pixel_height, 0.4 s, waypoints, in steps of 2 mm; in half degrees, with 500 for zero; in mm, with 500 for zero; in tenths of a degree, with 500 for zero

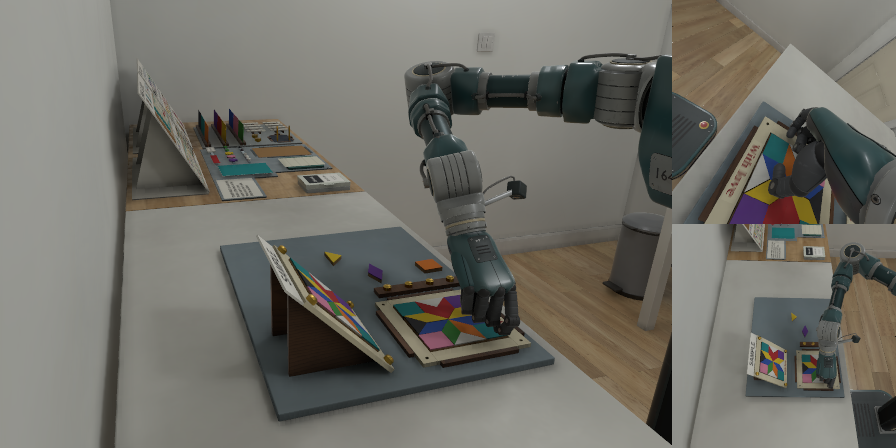R 233 433 714, 3 100 8, 31 7 -95, 27, tips 16 18 107, 16 76 108, 7 43 73, -9 40 65, -21 39 57. Base. Camera 1287, 1 37 93, 100 -2 0

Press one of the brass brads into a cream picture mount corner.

R396281431491499504501t500500500i500500500m500500500r500500501l500500503 B500500500
